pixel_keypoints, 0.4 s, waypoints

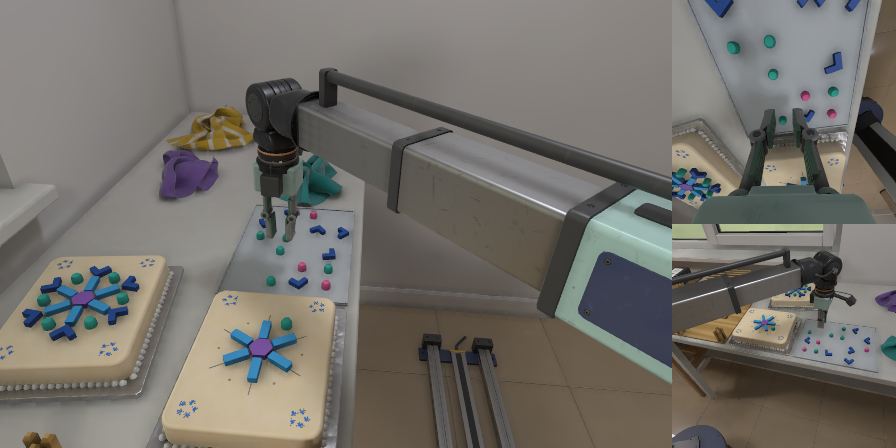R -99 9 808, -3 84 54, 98 13 -15, 22. Base. Camera 538, 3 -84 -54

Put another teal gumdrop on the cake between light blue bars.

R442432581433513572454516578 B500500500
